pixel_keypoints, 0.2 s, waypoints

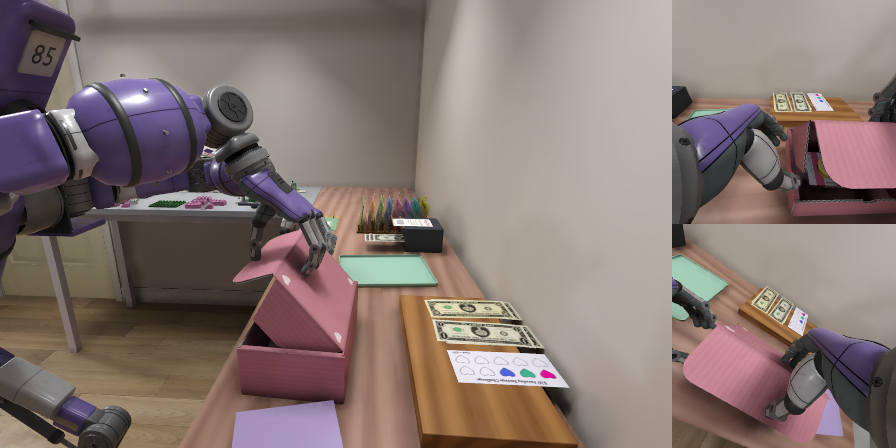R -82 52 561, -15 94 30, 98 18 -8, 69, tips 15 4 125, 21 88 125, 4 88 125, -13 89 122. L -58 61 722, 7 94 -34, -99 3 -10, 56, tips 15 -11 125, 21 -82 125, 4 -82 125, -13 -83 122. Base. Camera 1170, 0 -96 -29

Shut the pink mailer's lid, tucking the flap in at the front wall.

R453444508420548507469563508t501506500i500496500m500498500r500494500 L478480483454564496495567484t500500500i500500500m500500500r500500500 B500500500
